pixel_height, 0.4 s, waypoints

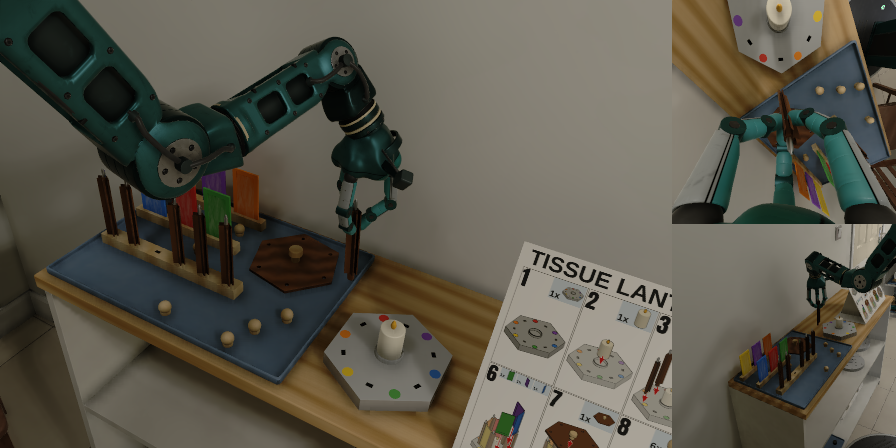R 67 482 702, -5 100 -5, -100 -4 3, 4, tips 0 -8 149, 12 7 153, -8 4 150. Base. Camera 668, 4 57 82, 100 -8 0

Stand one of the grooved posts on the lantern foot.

R414257160499494499531t501524484i459477458m534485470 B500500500
